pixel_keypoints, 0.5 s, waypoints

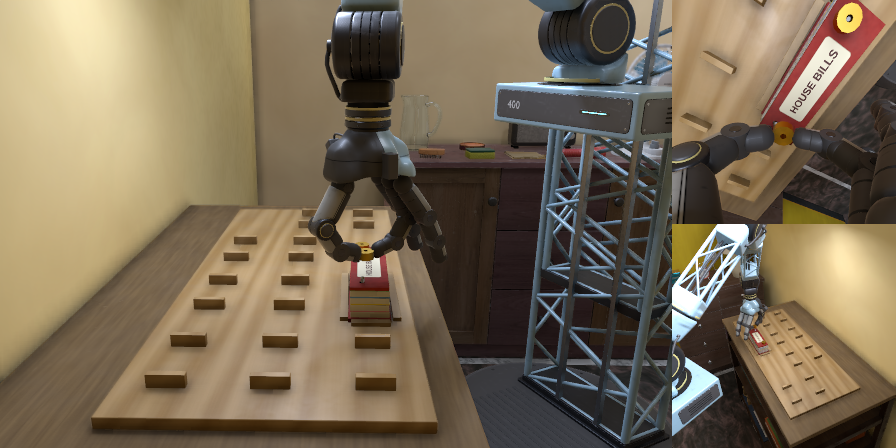R 42 44 786, 1 96 29, 90 -13 42, 17, tips 0 -22 158, 30 100 174, 0 19 160, -30 100 174. Base. Camera 367, 0 -96 -28

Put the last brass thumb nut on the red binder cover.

R532422478525556480538550477t500503499i500500500m500495498r500500500 B500500500
